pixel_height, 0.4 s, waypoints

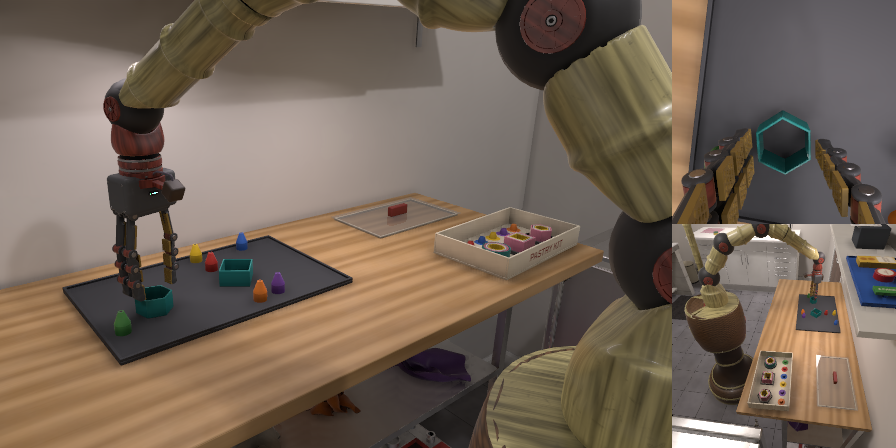R -294 382 796, 0 100 0, 58 0 81, 58. Base. Camera 446, 1 33 94, 100 -2 0

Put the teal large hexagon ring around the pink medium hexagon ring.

R152290042500499500483
